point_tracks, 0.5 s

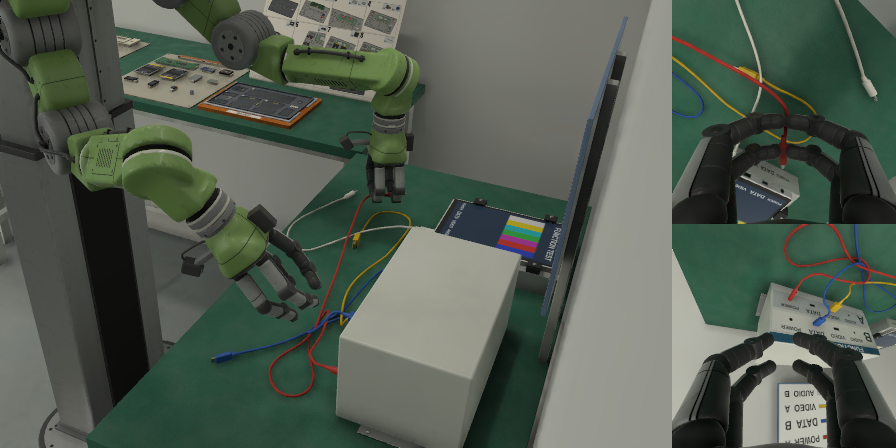R -46 95 926, 64 66 39, 3 -54 84, 19, tips 18 -18 146, 18 17 146, -18 18 147, -18 -18 146. L 91 -51 1386, -4 85 52, -14 -52 84, 0, tips 18 8 132, 18 -6 131, -18 -10 130, -18 10 130. Base. Camera 769, 3 -84 -54
0: (235.4, 235.8, 0.878)
1: (298.5, 305.1, 0.909)
2: (300.7, 286.3, 0.942)
3: (0.018, -0.018, 0.146)
4: (0.018, 0.017, 0.146)
5: (-0.018, 0.018, 0.147)
6: (-0.018, -0.018, 0.146)
10: (386.3, 141.2, 1.323)
11: (380.8, 194.6, 1.395)
12: (382.8, 199.6, 1.378)
13: (0.018, 0.008, 0.132)
14: (0.018, -0.006, 0.131)
15: (-0.018, -0.010, 0.130)
16: (-0.018, 0.010, 0.130)
base: (0.000, 0.000, 0.000)

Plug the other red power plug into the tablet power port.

0: (235.6, 235.7, 0.878)
1: (298.6, 305.1, 0.909)
2: (300.9, 286.1, 0.942)
4: (0.018, 0.018, 0.147)
10: (411.2, 140.4, 1.379)
11: (407.4, 191.7, 1.451)
12: (404.5, 196.3, 1.435)
13: (0.018, -0.010, 0.117)
14: (0.018, 0.020, 0.110)
15: (-0.018, 0.013, 0.112)
16: (-0.018, -0.014, 0.113)
